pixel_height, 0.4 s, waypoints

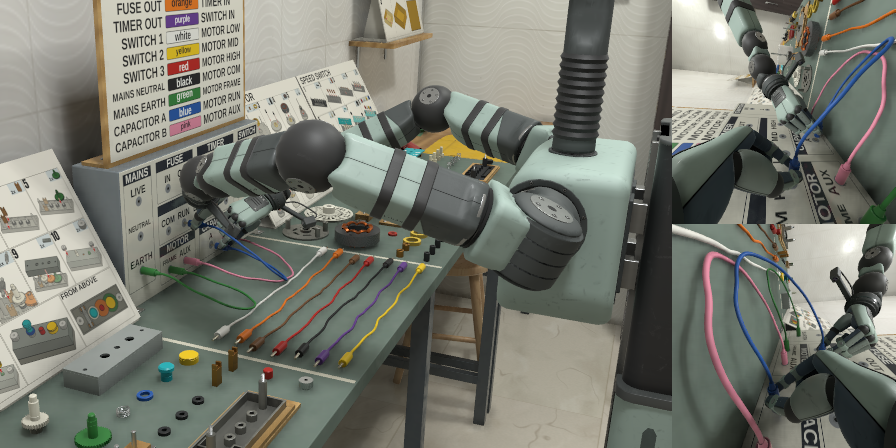R -197 529 1434, -62 78 4, -37 -25 -89, 1, tips 13 29 104, 14 49 106, 6 38 53, -8 36 47. L -232 455 1345, -46 80 39, -35 25 -90, 1, tips 14 -30 104, 13 -50 106, 6 -38 53, -8 -36 47. Base. Camera 566, 1 32 95, 100 -3 0

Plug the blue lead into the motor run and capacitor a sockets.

R221243037500500500499t502522491i504477489m500500500r500500500 L193221110500499500499t502478491i504522490m500500501r500500500 B500500500
